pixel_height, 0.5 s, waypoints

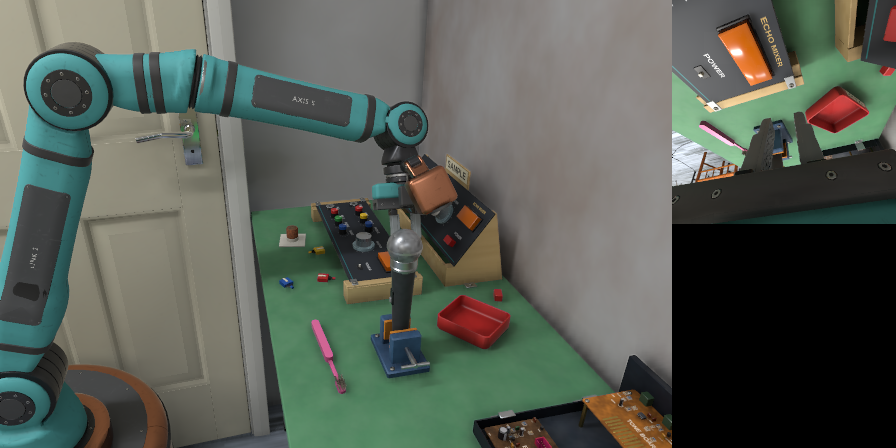R 127 465 852, 5 90 -42, 99 0 12, 24. Camera 571, 0 44 90, 100 1 0

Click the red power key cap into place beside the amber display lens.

R482263093562522502500
